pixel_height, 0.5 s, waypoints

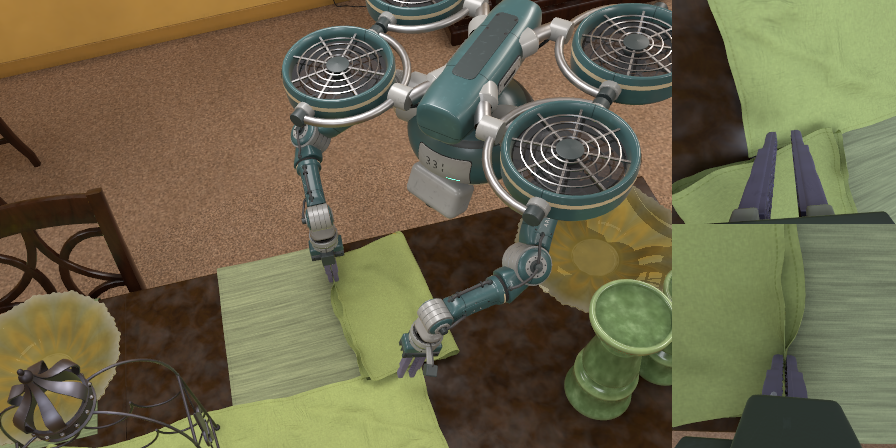R -190 1486 916, 2 99 -11, -99 0 -14, 3. L -17 1454 631, -29 95 -10, -94 -31 -13, 16. Camera 1510, -10 80 59, 99 12 0

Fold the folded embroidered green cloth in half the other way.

R331270038500499500497 L406371056
